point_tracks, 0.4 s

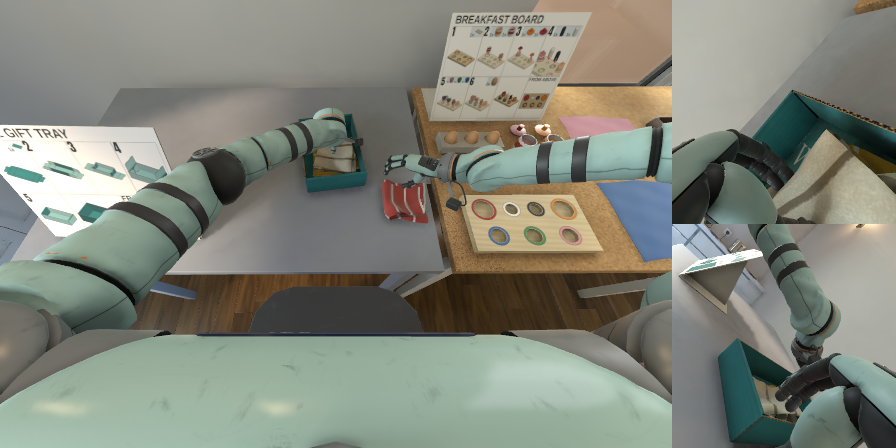R 159 -121 590, -36 21 91, -79 -59 -17, 47, tips 13 9 105, 18 69 106, 3 69 106. L -9 -263 734, -1 33 95, 6 94 -33, 38, tips 13 -14 105, 18 -65 105, 3 -65 105. Base. Head 0 60. Camera 1403, 0 -43 -90
0: (429.2, 154.9, 0.480)
1: (404.9, 185.0, 0.595)
2: (385.9, 168.9, 0.584)
3: (0.013, 0.009, 0.105)
4: (0.018, 0.069, 0.106)
5: (0.003, 0.069, 0.106)
10: (331.9, 114.0, 0.621)
11: (332.6, 150.3, 0.725)
12: (331.7, 135.6, 0.744)
13: (0.013, -0.014, 0.105)
14: (0.018, -0.065, 0.105)
15: (0.003, -0.065, 0.105)
base: (0.000, 0.000, 0.000)
head: (0.000, 1.052)

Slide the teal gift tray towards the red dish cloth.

0: (429.2, 154.9, 0.480)
1: (404.9, 185.0, 0.595)
2: (386.0, 168.9, 0.584)
10: (332.3, 113.5, 0.618)
11: (332.9, 149.3, 0.724)
12: (331.7, 134.0, 0.741)
13: (0.013, -0.013, 0.105)
14: (0.017, -0.065, 0.105)
